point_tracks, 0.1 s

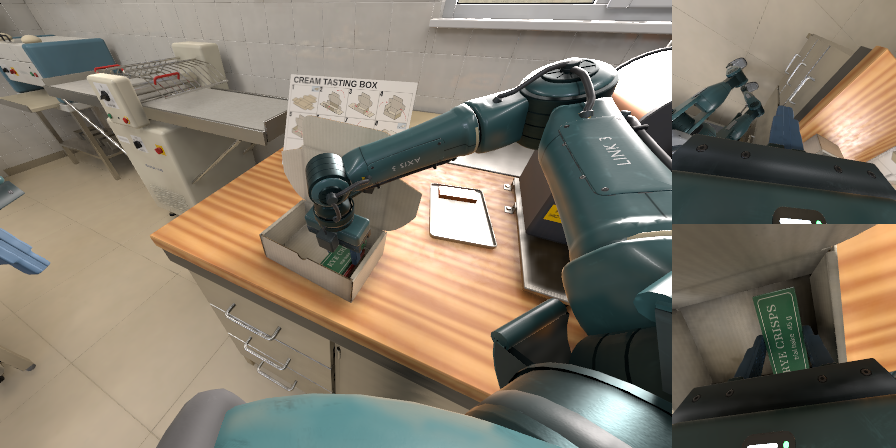R 15 61 529, 13 60 79, 85 34 -41, 50. L -405 53 331, 18 69 70, 10 -72 69, 0. Base. Head -25 41. Camera 441, 0 -75 -66
0: (334.8, 216.7, 0.435)
1: (328.5, 245.4, 0.543)
2: (356.8, 258.3, 0.515)
10: (-94.7, 192.6, 0.247)
11: (37.4, 256.8, 0.337)
12: (23.1, 269.3, 0.324)
base: (0.000, 0.000, 0.000)
head: (-0.429, 0.721)

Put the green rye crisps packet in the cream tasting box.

0: (334.6, 222.4, 0.443)
1: (329.6, 250.0, 0.551)
2: (355.0, 261.8, 0.525)
10: (-94.9, 192.6, 0.247)
11: (37.3, 256.8, 0.337)
12: (23.1, 269.3, 0.324)
